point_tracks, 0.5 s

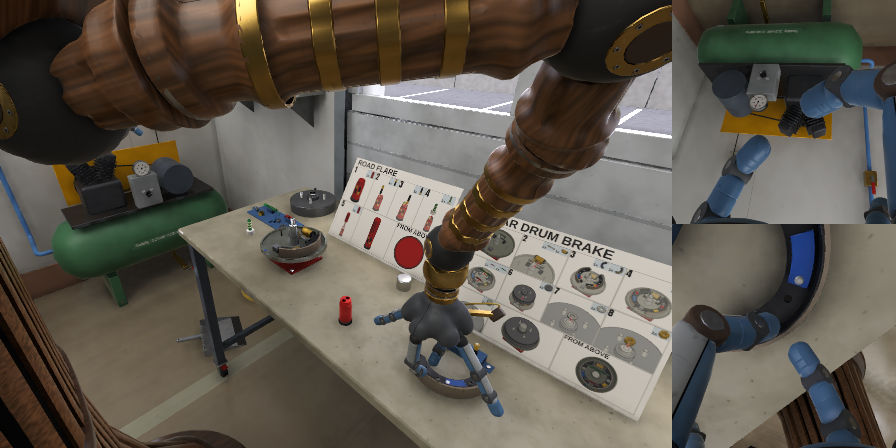R 190 289 729, -1 89 46, -77 29 -56, 18, tips 0 -19 179, 146 0 157, 0 19 179, -143 0 160. L -841 -352 1251, -20 55 81, -17 79 -58, 41, tips 0 31 163, 146 0 157, 0 -30 162, -145 0 159. Base. Camera 653, 0 -88 -47
0: (435.0, 318.6, 0.674)
1: (432.7, 358.0, 0.740)
2: (421.2, 367.4, 0.719)
3: (0.000, -0.019, 0.179)
4: (0.146, 0.000, 0.157)
5: (0.000, 0.019, 0.179)
6: (-0.143, 0.000, 0.160)
10: (85.6, 95.3, 1.154)
11: (93.2, 129.4, 1.233)
12: (102.9, 118.6, 1.269)
13: (0.000, 0.031, 0.163)
14: (0.146, 0.000, 0.157)
15: (0.000, -0.030, 0.162)
16: (-0.145, 0.000, 0.159)
base: (0.000, 0.000, 0.000)

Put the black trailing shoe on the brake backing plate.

0: (435.3, 328.3, 0.676)
1: (431.5, 367.7, 0.740)
2: (423.5, 374.6, 0.725)
3: (0.000, -0.012, 0.179)
4: (0.147, 0.000, 0.157)
5: (0.000, 0.013, 0.179)
6: (-0.147, 0.000, 0.156)
10: (85.5, 95.0, 1.152)
11: (93.0, 129.2, 1.231)
12: (102.8, 118.2, 1.267)
13: (0.000, 0.031, 0.162)
14: (0.146, 0.000, 0.158)
15: (0.000, -0.031, 0.163)
16: (-0.146, 0.000, 0.158)
